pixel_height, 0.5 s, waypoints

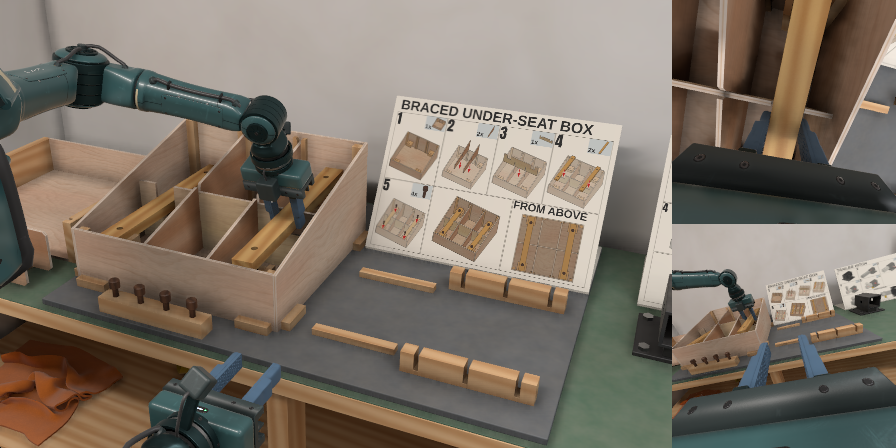R -90 541 723, 41 0 91, 91 0 -41, 40. L -80 592 1229, 14 95 28, 91 -2 -40, 37. Base. Camera 723, 0 44 90, 100 -1 0

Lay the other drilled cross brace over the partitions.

R252370182 L287229108491500498491 B500500500
